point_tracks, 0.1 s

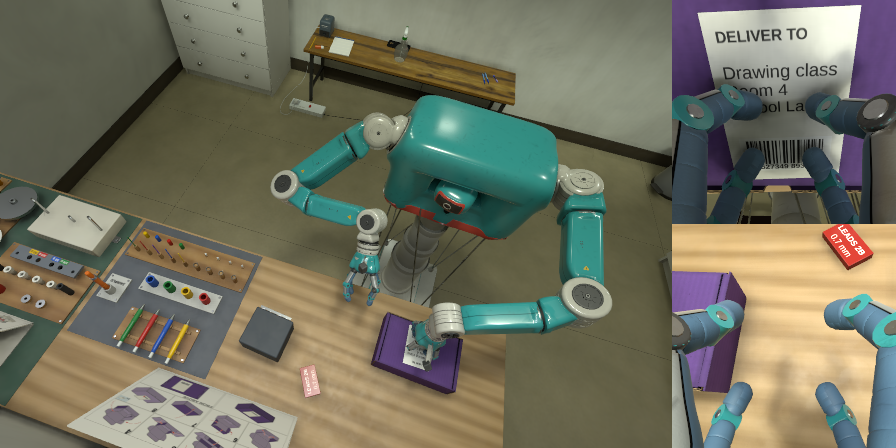R 68 201 944, -14 98 17, -57 -22 80, 66, tips 0 -40 123, 40 0 123, 0 40 123, -40 0 123. L 246 345 980, -9 54 84, -90 32 -31, 40, tips 0 26 123, 27 0 123, 0 -27 123, -26 0 123. Base. Camera 1077, 8 -52 -85
0: (365.8, 253.6, 0.924)
1: (369.1, 301.0, 0.910)
2: (350.0, 289.1, 0.978)
3: (0.000, -0.040, 0.123)
4: (0.040, 0.000, 0.123)
5: (0.000, 0.040, 0.123)
6: (-0.040, 0.000, 0.123)
10: (433.8, 330.4, 0.879)
11: (411.3, 346.2, 0.970)
12: (428.3, 337.3, 0.989)
13: (0.000, 0.026, 0.123)
14: (0.027, 0.000, 0.123)
15: (0.000, -0.027, 0.123)
16: (-0.026, 0.000, 0.123)
base: (0.000, 0.000, 0.000)

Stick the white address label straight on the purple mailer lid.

0: (365.8, 253.7, 0.924)
1: (369.2, 301.1, 0.910)
2: (350.0, 289.2, 0.979)
10: (433.1, 331.2, 0.884)
11: (410.9, 346.8, 0.975)
12: (427.8, 338.0, 0.994)
13: (0.000, 0.027, 0.123)
15: (0.000, -0.028, 0.123)
16: (-0.026, 0.000, 0.124)
